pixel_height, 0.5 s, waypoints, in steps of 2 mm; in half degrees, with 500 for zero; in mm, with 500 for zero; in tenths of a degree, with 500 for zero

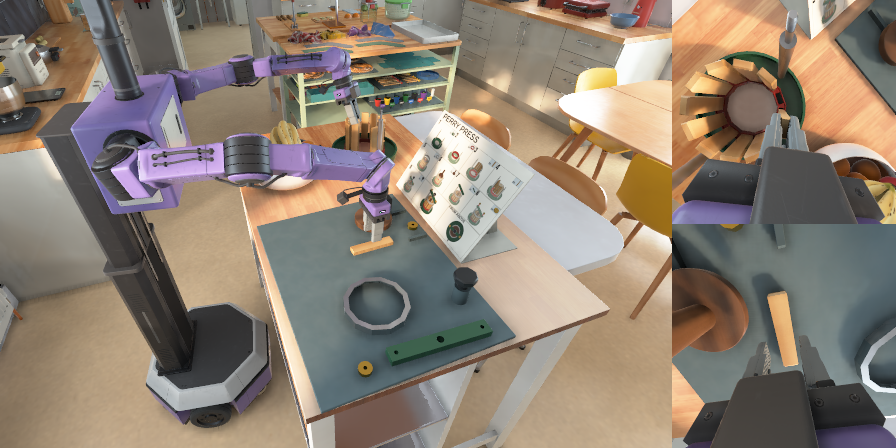R 96 707 821, 0 100 0, 36 0 -93, 41. L 64 587 1306, 31 93 -20, -54 0 -84, 11. Base. Camera 1674, -1 64 77, 100 1 0

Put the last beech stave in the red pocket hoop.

R371241465 L355125532500500500489 B500500500
